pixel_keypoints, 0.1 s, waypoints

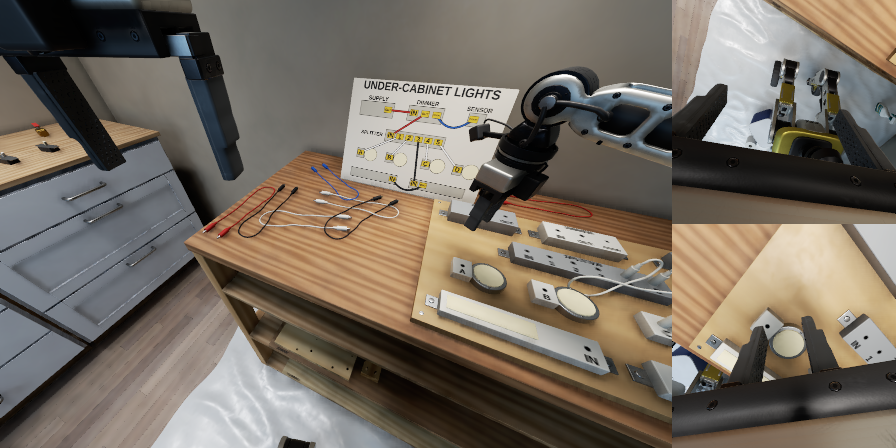R 274 -10 427, -3 72 69, 84 -35 41, 37. L -149 -58 196, 0 75 66, 99 10 -11, 110. Base. Head 8 41. Camera 399, 0 -75 -66

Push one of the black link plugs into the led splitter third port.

R640399579599477601622471570 L216110503399408502266394502 B500500500
